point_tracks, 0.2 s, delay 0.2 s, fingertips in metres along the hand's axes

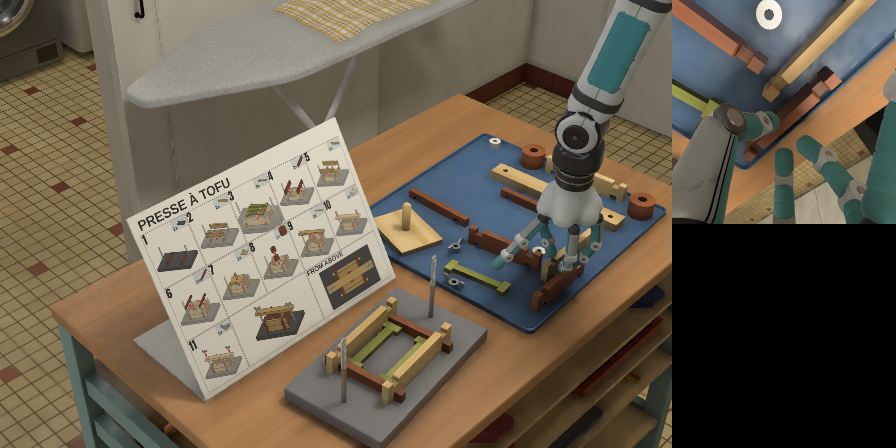R 378 55 1641, 1 81 58, 59 47 -66, 24, tips 0 -21 147, 113 -36 129, 12 16 147, -11 16 147, -113 -36 129. Base. Camera 1086, -1 -81 -59
0: (570.2, 196.4, 1.571)
1: (551.0, 249.3, 1.656)
2: (570.4, 262.2, 1.627)
3 thumb: (0.000, -0.021, 0.147)
4 index: (0.113, -0.036, 0.129)
5 middle: (0.012, 0.016, 0.147)
6 ring: (-0.011, 0.016, 0.147)
7 little: (-0.113, -0.036, 0.129)
base: (0.000, 0.000, 0.000)

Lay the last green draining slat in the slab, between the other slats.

0: (557.6, 195.1, 1.575)
1: (546.2, 246.2, 1.664)
2: (551.0, 262.6, 1.627)
3 thumb: (0.000, -0.020, 0.147)
5 middle: (0.012, 0.017, 0.147)
6 ring: (-0.012, 0.016, 0.147)
